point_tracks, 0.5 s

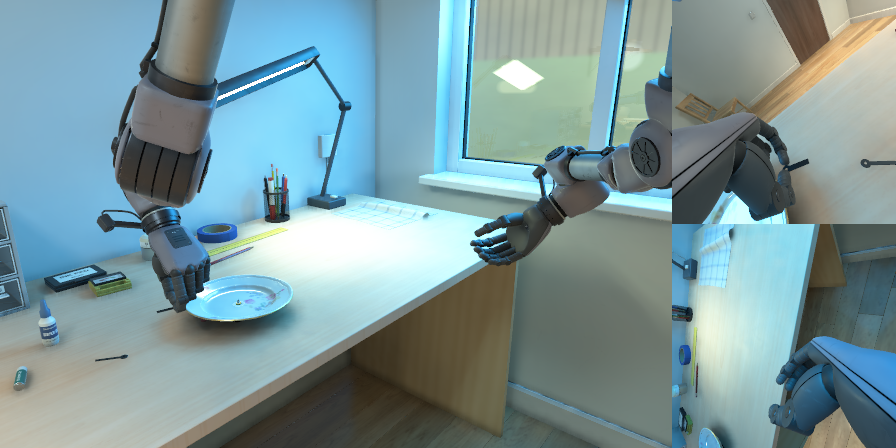R 305 32 1030, -97 22 -7, 9 64 76, 27, tips 15 26 124, 22 68 126, 5 68 125, -13 68 122, -33 69 110. L -266 144 822, 2 96 29, -70 -19 69, 0, tips 15 -34 108, 22 -55 110, 5 -44 65, -12 -42 58, -28 -39 52. Base. Camera 430, -2 -96 -29
0: (531.6, 225.6, 1.039)
1: (480.0, 231.1, 1.012)
2: (476.9, 244.8, 1.048)
3: (0.015, 0.026, 0.124)
4: (0.022, 0.068, 0.126)
5: (0.005, 0.068, 0.125)
6: (-0.013, 0.068, 0.122)
7: (-0.033, 0.069, 0.110)
10: (169.7, 240.6, 0.788)
11: (175.2, 305.7, 0.829)
12: (180.9, 309.5, 0.815)
13: (0.015, -0.034, 0.108)
14: (0.022, -0.055, 0.110)
15: (0.005, -0.044, 0.065)
16: (-0.012, -0.042, 0.058)
17: (-0.028, -0.039, 0.052)
base: (0.000, 0.000, 0.000)

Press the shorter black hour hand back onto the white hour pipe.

0: (531.7, 225.5, 1.039)
1: (480.0, 230.9, 1.012)
2: (476.9, 244.7, 1.048)
3: (0.015, 0.027, 0.124)
4: (0.023, 0.068, 0.126)
6: (-0.013, 0.069, 0.122)
7: (-0.032, 0.069, 0.110)
10: (223.6, 228.1, 0.867)
11: (226.2, 288.1, 0.909)
12: (232.1, 291.3, 0.895)
13: (0.016, -0.039, 0.106)
14: (0.022, -0.050, 0.108)
16: (-0.011, -0.041, 0.058)
17: (-0.027, -0.039, 0.052)
